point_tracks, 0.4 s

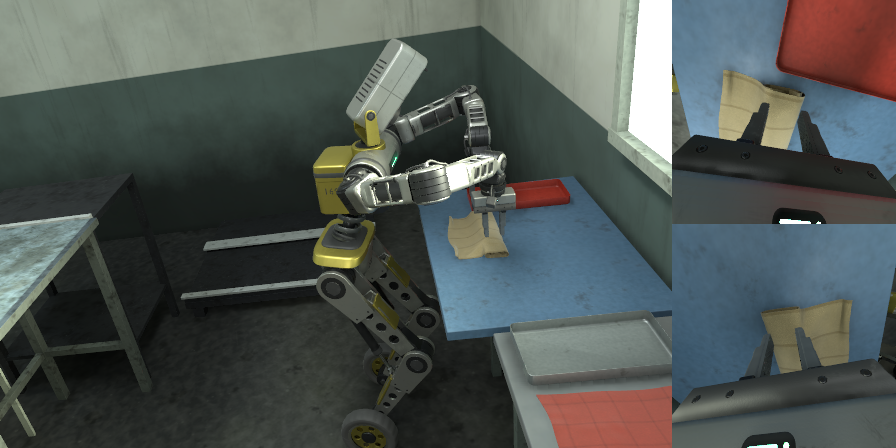R 444 20 1619, 15 88 46, -99 11 12, 32. L 456 -77 1801, 15 88 46, 99 -11 -12, 41. Base. Camera 897, -15 -88 -46
0: (492.0, 191.6, 1.564)
1: (502.5, 229.0, 1.616)
2: (483.8, 231.0, 1.622)
10: (479.4, 162.8, 1.747)
11: (490.8, 197.2, 1.798)
12: (470.9, 199.4, 1.805)
base: (0.000, 0.000, 0.000)

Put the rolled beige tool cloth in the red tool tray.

0: (491.8, 202.4, 1.578)
1: (511.9, 238.3, 1.626)
2: (474.0, 242.2, 1.639)
10: (479.5, 172.9, 1.760)
11: (497.9, 206.0, 1.808)
12: (464.0, 209.7, 1.821)
